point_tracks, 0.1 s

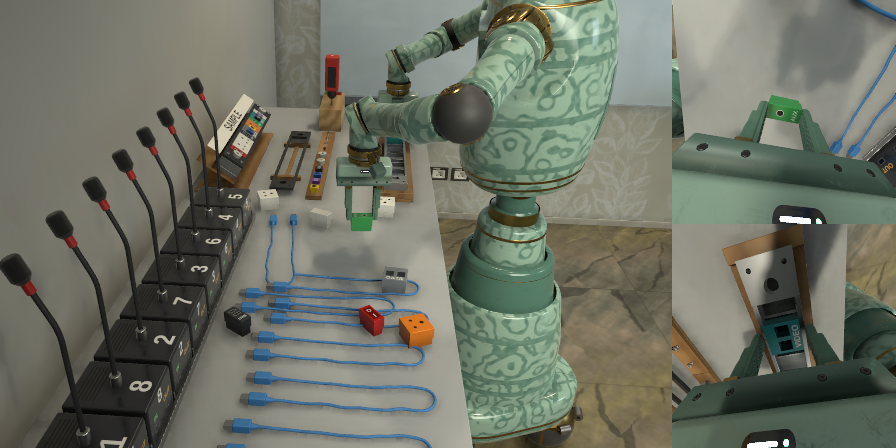R 170 -262 1822, -3 88 47, 100 6 -5, 58. L 55 -22 1335, -2 88 47, -100 0 -5, 44. Base. Camera 1474, 1 -88 -47
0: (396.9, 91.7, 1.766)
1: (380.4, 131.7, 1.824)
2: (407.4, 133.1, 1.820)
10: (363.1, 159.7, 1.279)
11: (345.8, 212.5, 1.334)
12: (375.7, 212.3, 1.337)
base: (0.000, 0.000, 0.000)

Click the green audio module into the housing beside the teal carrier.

0: (396.9, 87.1, 1.762)
1: (380.4, 127.3, 1.820)
2: (407.4, 128.7, 1.815)
10: (367.5, 143.8, 1.318)
11: (353.3, 193.8, 1.381)
12: (377.1, 197.5, 1.367)
